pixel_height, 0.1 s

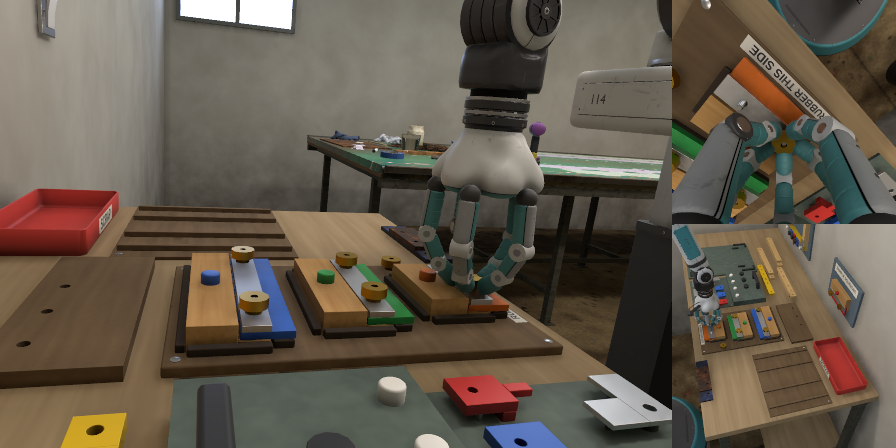R 153 158 488, 0 100 0, 8 0 -100, 19, tips 0 -17 146, 16 -5 146, 11 14 146, -10 14 145, -16 -6 146. Base. Camera 195, 2 23 97, 100 -8 0

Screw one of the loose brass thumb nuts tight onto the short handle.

R470274038500554500485t500511494i483505490m488485489r508487491l516506489 B500500500
